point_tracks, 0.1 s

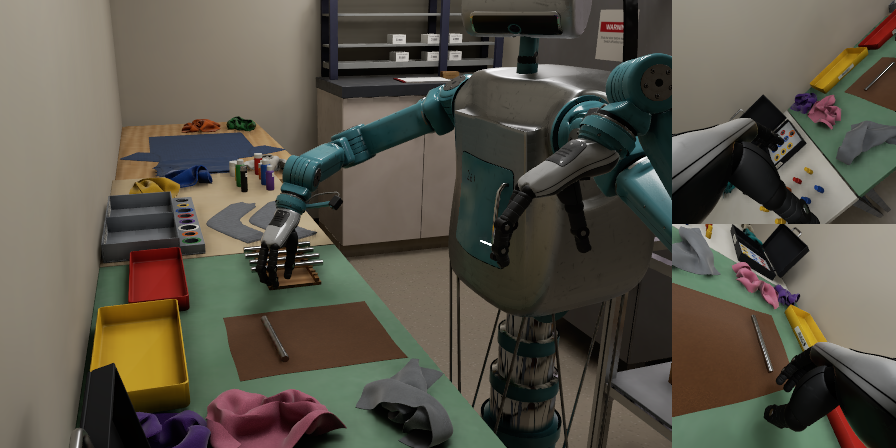R -115 109 1358, 0 95 31, -54 26 -80, 32, tips 15 23 125, 21 70 125, 4 70 126. L 254 30 810, 0 95 31, 96 -9 27, 96, tips 15 12 123, 21 -106 124, 4 -106 125. Base. Camera 589, 0 -95 -31
0: (277.8, 220.2, 1.321)
1: (286.9, 271.8, 1.378)
2: (271.5, 279.9, 1.337)
3: (0.015, 0.023, 0.125)
4: (0.021, 0.070, 0.125)
5: (0.004, 0.070, 0.126)
10: (550.9, 151.1, 0.774)
11: (582.0, 242.7, 0.826)
12: (499.3, 252.1, 0.795)
13: (0.015, 0.012, 0.123)
14: (0.021, -0.106, 0.124)
15: (0.004, -0.106, 0.125)
base: (0.000, 0.000, 0.000)

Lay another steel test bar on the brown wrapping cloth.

0: (278.6, 215.7, 1.350)
1: (286.4, 266.0, 1.410)
2: (274.5, 274.5, 1.364)
5: (0.004, 0.070, 0.125)
10: (550.9, 151.0, 0.774)
11: (582.0, 242.7, 0.826)
12: (499.3, 252.1, 0.795)
